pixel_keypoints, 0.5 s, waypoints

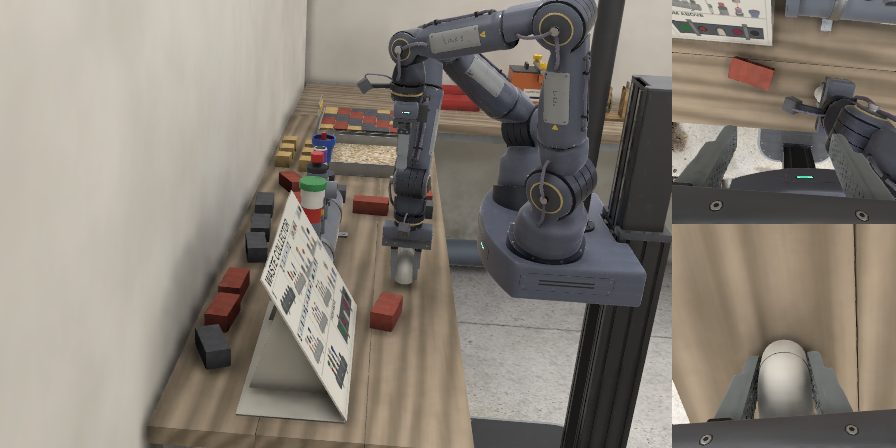R 158 113 1908, -4 92 38, -99 -9 11, 39. L 135 -141 1697, -5 92 39, 7 -38 92, 78. Base. Camera 859, 5 -92 -38

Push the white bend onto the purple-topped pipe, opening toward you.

R565420482570498479551491486 L594337484588411484590434483 B500500500
